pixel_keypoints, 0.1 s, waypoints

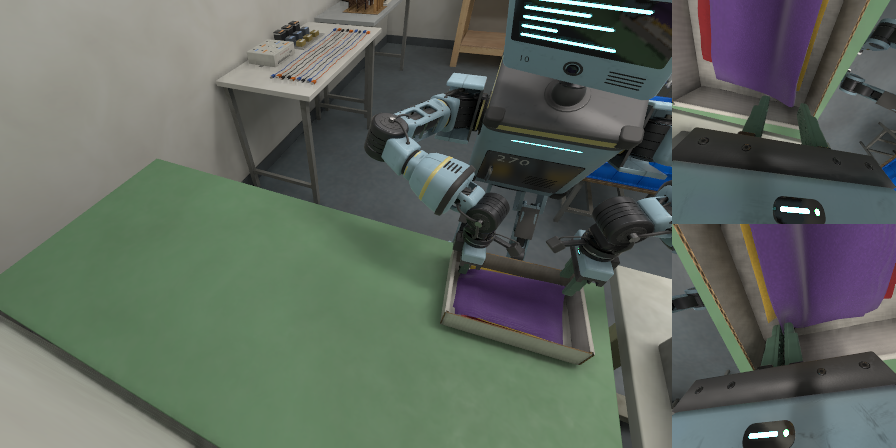R 342 117 850, 4 68 74, -33 70 -63, 4. L 545 136 743, 6 68 73, 33 -70 63, 40. Base. Camera 751, -5 -68 -73

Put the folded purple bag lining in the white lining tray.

R638518504626558500625565506 L757538501728568504731603498 B500500500
